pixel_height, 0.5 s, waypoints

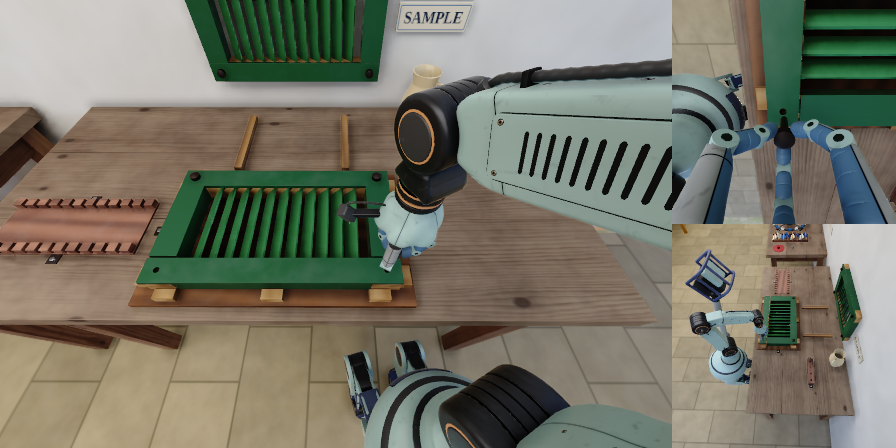R 104 394 205, 0 100 0, 51 0 86, 18, tips 0 -16 146, 15 8 146, -15 9 146. Base. Head -11 56. Camera 517, 0 83 56, 100 0 0

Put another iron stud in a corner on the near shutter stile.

R391257102500499500485t500516492i479488487m521488487 B500500500 E497500
